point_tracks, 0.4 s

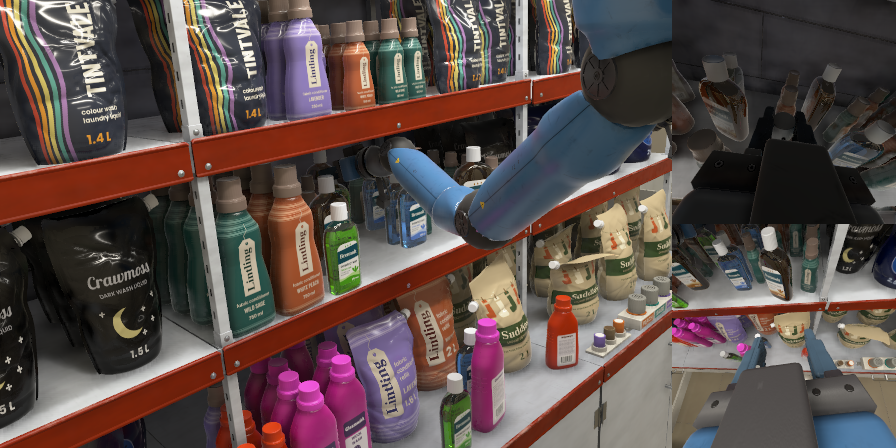R 530 -144 1256, -56 48 67, 64 -27 72, 57. L -12 -114 1397, -61 10 78, 75 -24 62, 30. Base. Camera 810, -8 -96 -28
0: (645.0, 118.0, 1.175)
1: (586.1, 156.4, 1.228)
2: (598.5, 149.4, 1.284)
10: (363.8, 163.8, 1.303)
11: (338.0, 171.1, 1.412)
12: (321.5, 175.3, 1.381)
base: (0.000, 0.000, 0.000)

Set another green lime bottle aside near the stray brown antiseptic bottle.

0: (645.3, 118.0, 1.175)
1: (586.3, 156.4, 1.228)
2: (598.7, 149.4, 1.283)
10: (381.7, 163.0, 1.265)
11: (352.4, 171.1, 1.372)
12: (338.9, 174.8, 1.347)
